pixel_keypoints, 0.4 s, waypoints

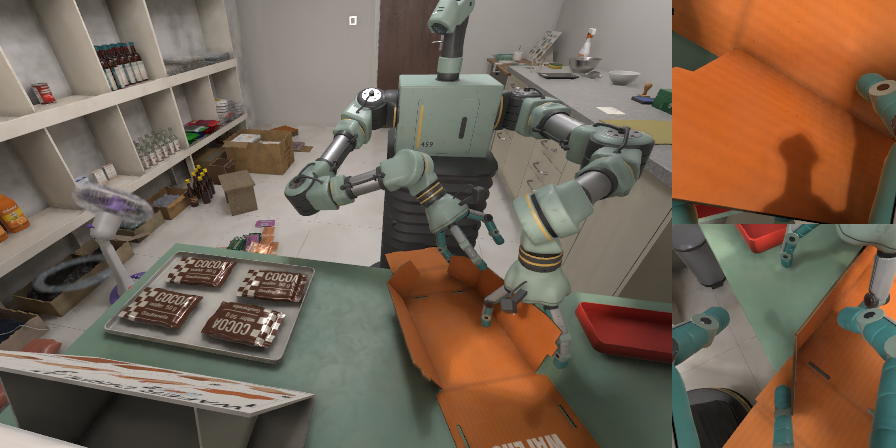R 306 68 676, 60 80 -6, -80 59 -13, 100, tips 0 -58 146, 50 29 147, -50 28 147. L 361 192 581, 19 87 45, -90 -3 43, 130, tips 0 73 146, 63 -37 147, -63 -36 147. Base. Camera 527, -3 -83 -56

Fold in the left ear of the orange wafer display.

R598490441661527425617588420t500501500i500500500m500502499 L694581516648647514738666511t500498501i500500500m500500500 B500500500
